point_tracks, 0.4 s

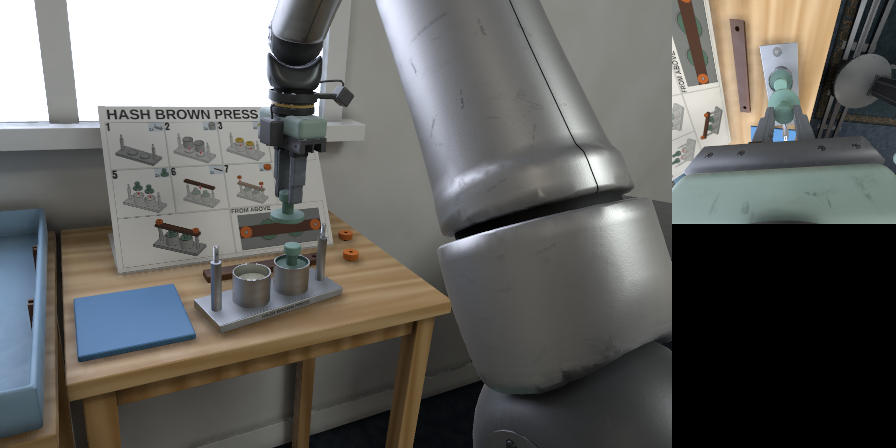R -73 -48 765, -8 93 36, 62 33 -71, 26. Base. Camera 421, 8 -93 -36
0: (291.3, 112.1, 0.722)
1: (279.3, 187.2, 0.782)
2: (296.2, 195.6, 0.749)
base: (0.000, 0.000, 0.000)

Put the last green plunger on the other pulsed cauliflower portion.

0: (254.5, 150.9, 0.712)
1: (249.3, 226.9, 0.761)
2: (256.0, 231.3, 0.747)
